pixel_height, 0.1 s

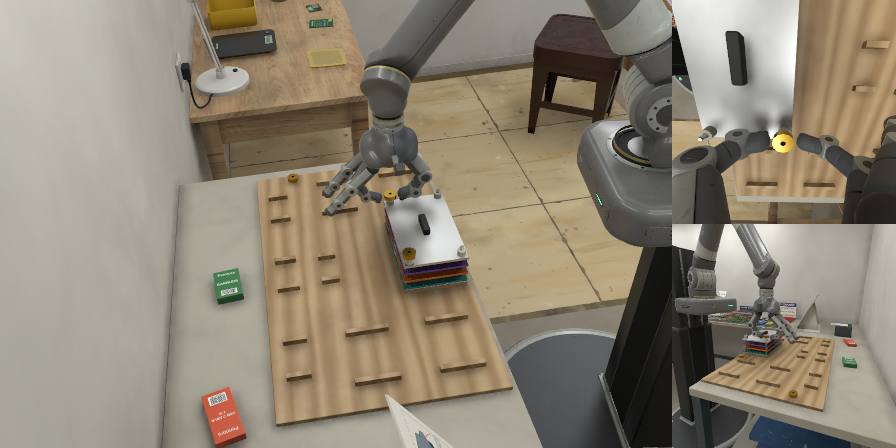R 51 867 1093, 0 100 0, -99 0 -11, 31, tips 0 -29 157, 30 125 157, 0 26 160, -30 124 157. Base. Camera 966, -4 65 76, 100 7 0

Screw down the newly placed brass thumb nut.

R389198100500448500501t500500500i500500501m500500500r500500500 B500500500
